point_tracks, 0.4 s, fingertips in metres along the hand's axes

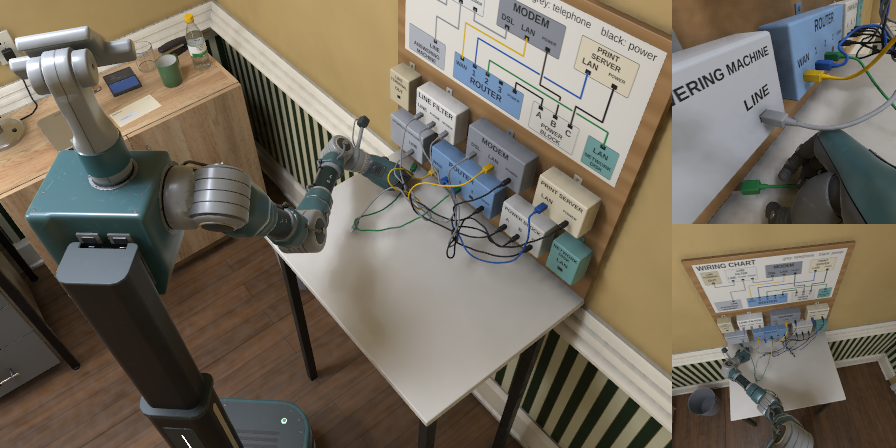R 188 -147 1712, 52 2 85, 75 46 -47, 14, tips 15 27 124, 15 67 125, 6 43 74, -10 40 66, -22 39 60. Base. Camera 1248, -8 -64 -76
0: (382.7, 166.2, 1.610)
1: (397.3, 168.2, 1.720)
2: (406.9, 173.2, 1.705)
3 thumb: (0.015, 0.027, 0.124)
4 index: (0.015, 0.067, 0.125)
5 middle: (0.006, 0.043, 0.074)
6 ring: (-0.010, 0.040, 0.066)
7 little: (-0.022, 0.039, 0.060)
base: (0.000, 0.000, 0.000)

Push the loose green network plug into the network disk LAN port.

0: (384.4, 165.4, 1.609)
1: (398.8, 167.4, 1.719)
2: (408.4, 172.4, 1.704)
6 ring: (-0.010, 0.040, 0.065)
7 little: (-0.021, 0.040, 0.059)
